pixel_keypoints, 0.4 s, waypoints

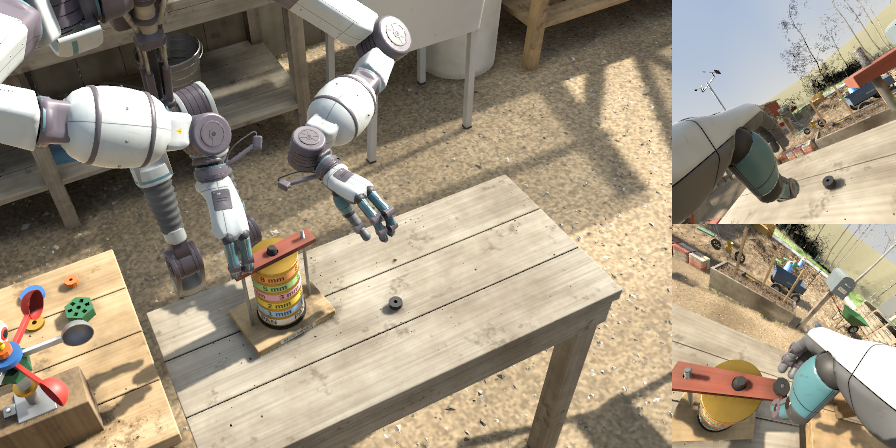R -195 63 1447, 3 70 72, 23 69 -68, 47, tips 21 25 153, 34 92 155, 9 92 155. L 86 18 1606, 49 84 24, -53 6 85, 59, tips 22 -18 154, 33 -97 155, 9 -98 154. Base. Camera 2088, -5 -70 -71

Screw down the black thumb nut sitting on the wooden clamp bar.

R392481500386534493415554506t500501500m500500499 L512442500529512498547509501t500501500i500500500 B501501500
